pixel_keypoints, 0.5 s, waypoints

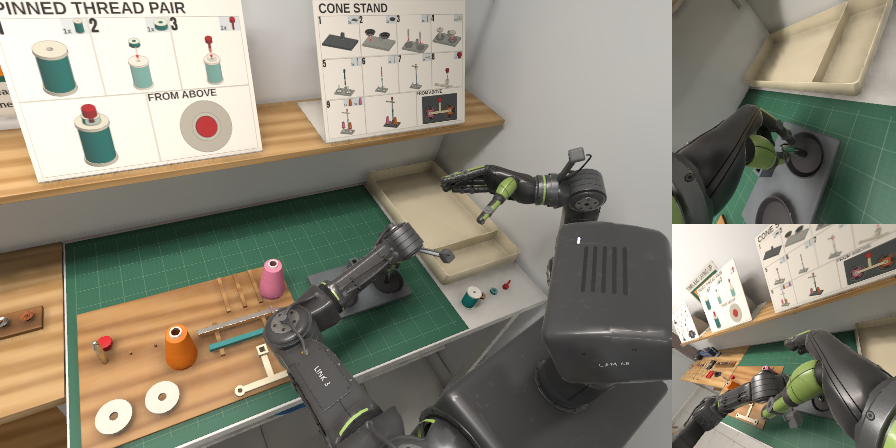R 257 -50 812, -87 48 -6, -42 -68 60, 96, tips 15 -12 123, 21 106 124, 4 106 125, -13 107 122, -28 104 102. L 148 106 1046, -15 70 70, -22 67 -71, 0, tips 4 -35 125, 26 -54 126, 7 -45 69, -10 -42 61, -22 -41 56. Base. Camera 1681, 14 -70 -70

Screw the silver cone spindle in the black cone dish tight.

R676419500644490500609434500t500500500i500500500m500500500r500500500l500500500 L568513500555566497556553503t512505499i489493499m500500499l500500499 B500500500
